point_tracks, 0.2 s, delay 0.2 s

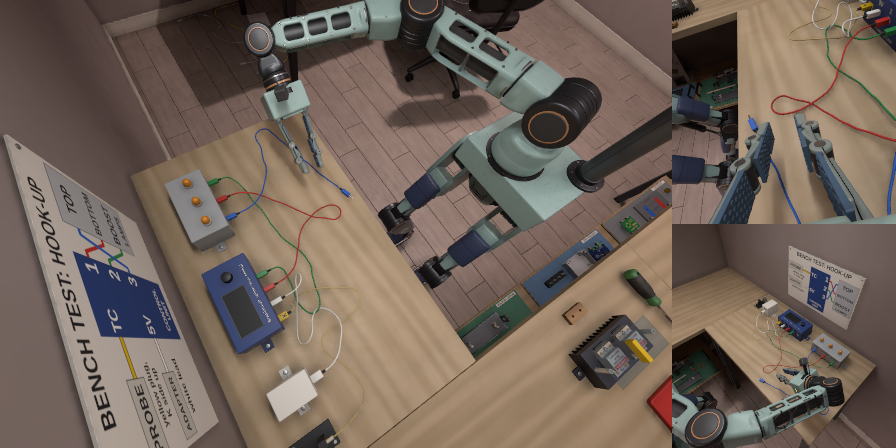R -64 -156 757, 36 86 36, -86 46 -24, 29. Camera 744, 7 -37 -93
0: (289.8, 114.1, 0.714)
1: (318.0, 157.2, 0.763)
2: (300.9, 165.2, 0.751)

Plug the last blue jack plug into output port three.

0: (293.9, 119.5, 0.727)
1: (327.8, 154.4, 0.785)
2: (314.3, 166.0, 0.770)
